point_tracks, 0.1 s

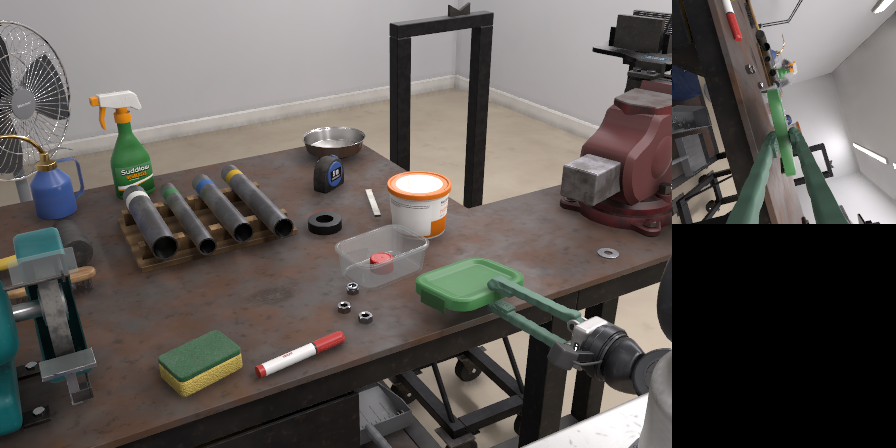R 232 102 1000, -59 -33 73, 3 -92 -40, 14. Camera 593, -4 -90 -44
0: (569.0, 332.7, 0.912)
1: (497.1, 305.2, 1.007)
2: (499.9, 284.2, 0.994)

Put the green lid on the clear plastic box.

0: (568.4, 329.4, 0.910)
1: (496.5, 300.7, 1.004)
2: (499.1, 282.0, 0.992)
